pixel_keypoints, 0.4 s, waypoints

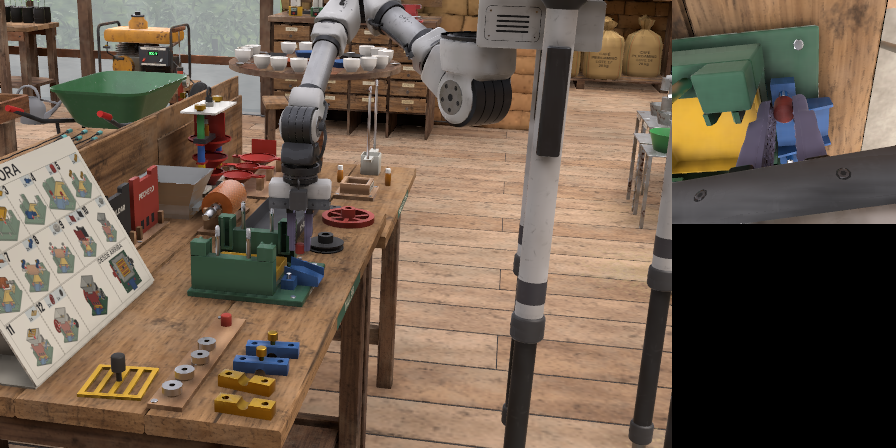R -67 36 1641, -2 95 30, 100 3 -4, 17. Base. Camera 1399, 2 -95 -30

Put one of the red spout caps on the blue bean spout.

R464437500457529500469530501 B500500500
